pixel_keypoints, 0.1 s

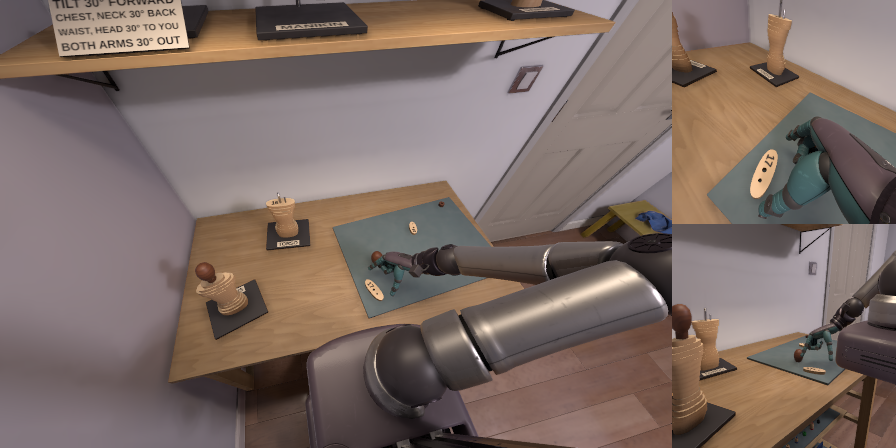R 147 177 800, -37 76 54, -57 -64 51, 65, tips 15 -8 124, 15 101 125, 6 44 74, -10 40 66, -21 39 60. Base. Camera 805, 0 -62 -78

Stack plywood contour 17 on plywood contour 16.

R562544502551596505536569499t500500500i500500500m500500500r500500500l500500500 B500500500
